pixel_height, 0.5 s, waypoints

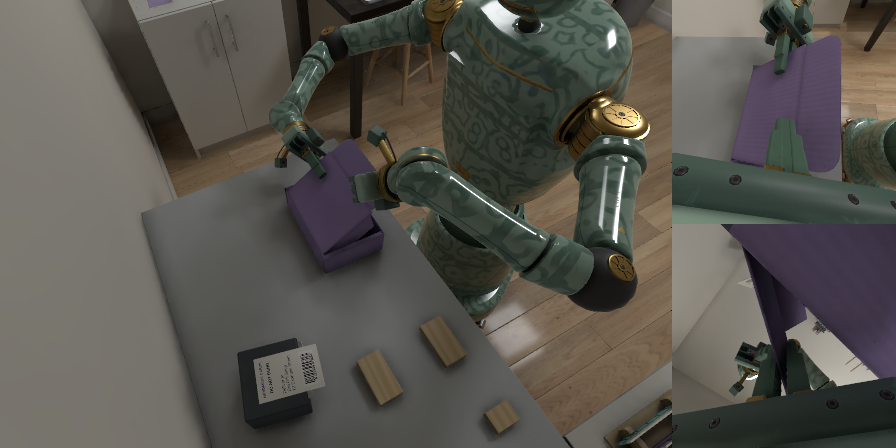R -51 682 616, 46 2 -89, 49 83 27, 8. L 25 616 516, -44 73 52, 88 24 40, 0. Base. Camera 799, -3 82 57, 100 3 0

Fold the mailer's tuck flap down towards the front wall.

R322173117500500500492 L363172169497493480501 B500500500
